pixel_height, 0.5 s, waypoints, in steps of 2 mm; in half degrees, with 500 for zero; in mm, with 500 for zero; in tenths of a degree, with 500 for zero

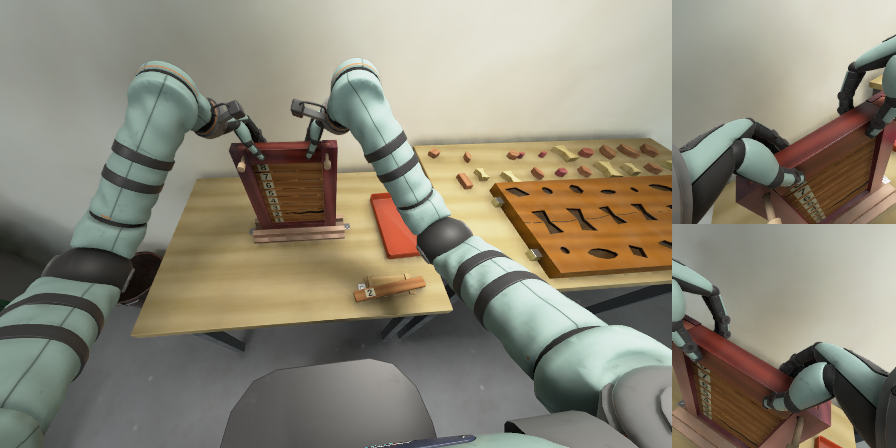R -55 310 448, -39 92 -3, -8 0 100, 24, tips 14 21 107, 19 57 107, 3 58 108. L -166 310 439, 39 92 3, 8 0 -100, 24, tips 14 -22 107, 19 -58 107, 2 -58 108. Base. Camera 1344, 1 80 60, 100 -2 0

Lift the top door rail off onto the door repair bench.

R307135533500500500485t501525493i499485496m501486495 L256136533500500500485t501471491i499514496m501515495 B500500500
